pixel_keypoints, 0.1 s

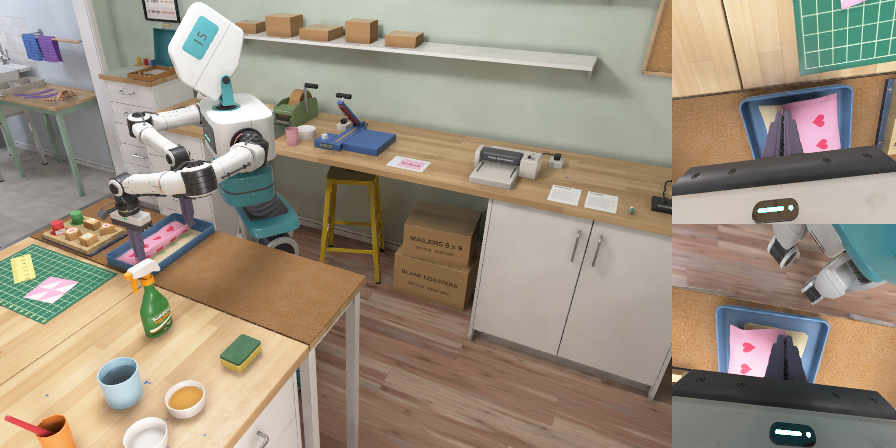R -529 -4 1842, 1 86 50, 89 22 -40, 3. L -638 105 1660, 1 87 50, -89 -22 40, 3. Base. Camera 1837, -2 -86 -50

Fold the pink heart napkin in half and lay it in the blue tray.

R352458500354501501360504499 L301504500304550501312554499 B500500500
